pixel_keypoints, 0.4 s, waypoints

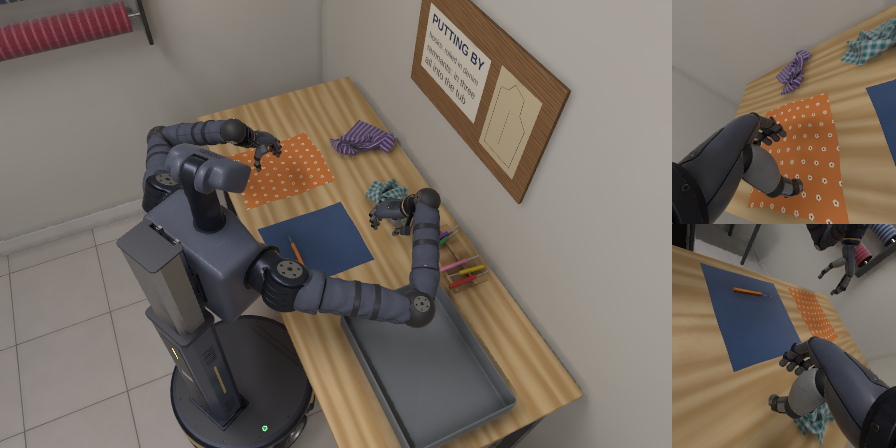R 153 15 1653, 1 55 83, -89 -38 26, 46, tips 14 16 124, 21 77 125, 4 78 126, -13 78 122, -27 80 110. L -224 -208 1758, -1 61 79, -63 61 -48, 70, tips 15 -4 125, 21 -89 125, 4 -89 125, -12 -90 122, -28 -92 108. Base. Camera 1414, 1 -61 -79

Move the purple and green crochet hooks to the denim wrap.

R601474509603519503590501510t500500500i500500500m500500500r500500500l500500500 L428364500423415501440394499t500500499i500500500m500500500r500500500l500500500 B500500500
